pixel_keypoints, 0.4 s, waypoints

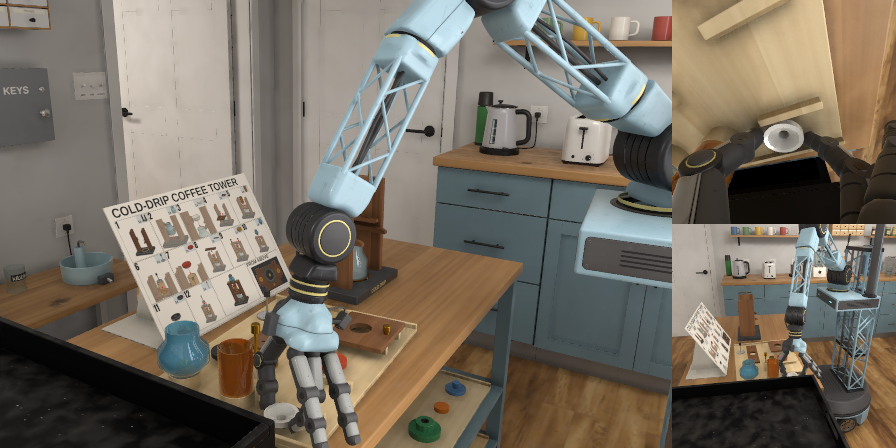R -82 281 921, -21 97 11, 64 22 -73, 51, tips 0 -39 176, 30 125 157, 0 36 178, -30 125 157. Camera 1358, 1 -96 -28

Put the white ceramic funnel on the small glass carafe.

R462662500436761493456785507t500510498i500492507m500485496r500492507
